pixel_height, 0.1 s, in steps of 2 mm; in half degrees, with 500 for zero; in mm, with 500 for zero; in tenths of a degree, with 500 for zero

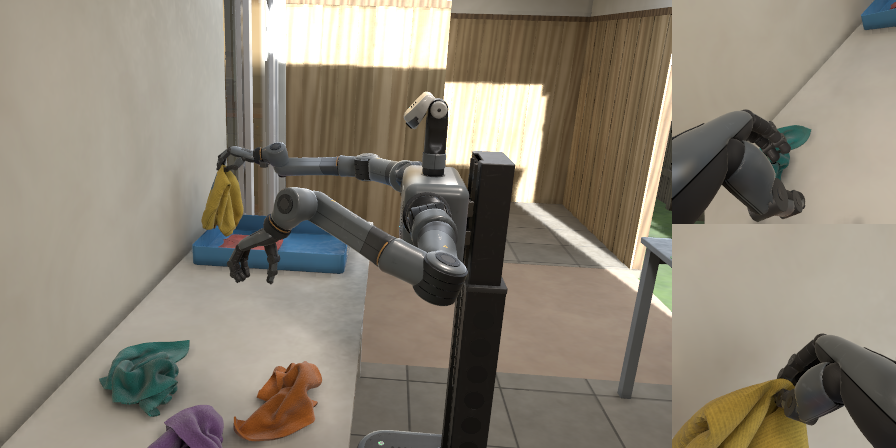R -417 484 2180, -69 72 8, -71 -70 9, 0, tips 17 45 121, 25 58 125, 6 57 125, -13 51 121. L -172 543 1295, 0 100 0, 94 0 -35, 50, tips 17 -14 124, 27 -80 125, 6 -80 125, -16 -80 121. Base. Camera 1605, 1 30 95, 100 -3 0

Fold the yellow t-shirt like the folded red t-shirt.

R221168560500498502500t504525487i498480491m500490495r500500500 L256275531500500500501t500500500i500500500m500500500r500500500 B500500500
